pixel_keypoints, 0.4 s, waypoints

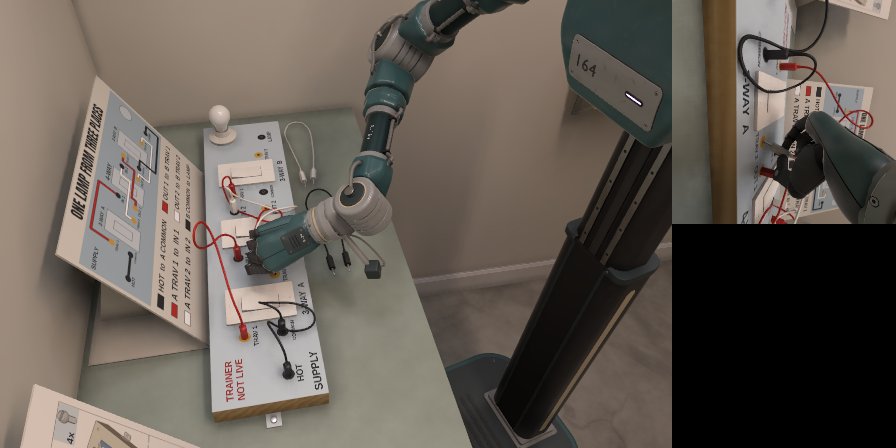R -131 54 951, -54 8 83, -71 48 -51, 1, tips 18 34 106, 19 56 108, 7 45 64, -10 43 57, -21 42 52. Base. Camera 787, 1 -69 -72

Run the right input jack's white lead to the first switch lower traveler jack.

R459545501428544499422552502t500504498i500496499m500500500r500500500l500500500
